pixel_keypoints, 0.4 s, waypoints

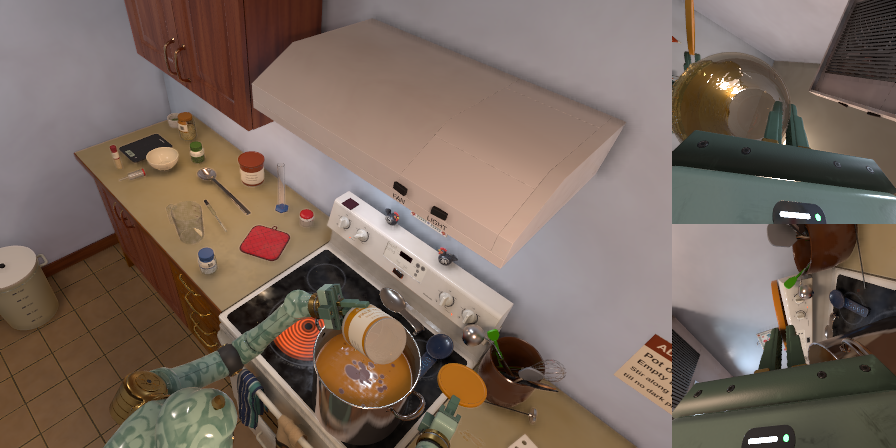R 279 428 1051, 51 -34 79, -21 84 50, 8. L 71 211 1115, 84 -7 -54, -21 -96 -20, 7. Base. Camera 1375, 7 -72 -69

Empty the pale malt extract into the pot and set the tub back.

R598821500616762502614770498 L488622501525616502527627500
